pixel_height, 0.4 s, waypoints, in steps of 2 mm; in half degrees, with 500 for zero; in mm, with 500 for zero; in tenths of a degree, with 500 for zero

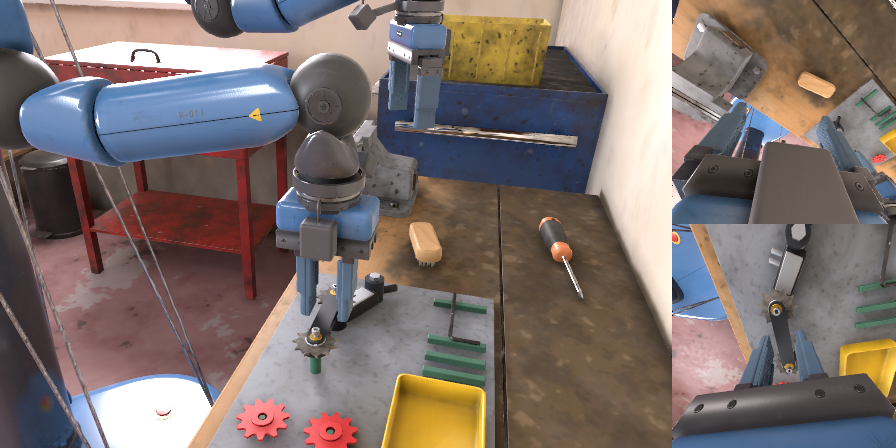R -4 335 482, 0 100 0, 97 0 -25, 30. L 113 200 783, 0 100 0, 25 0 -97, 94. Base. Camera 1202, 1 45 90, 100 -2 0

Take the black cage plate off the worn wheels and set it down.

R325306430 B500500500
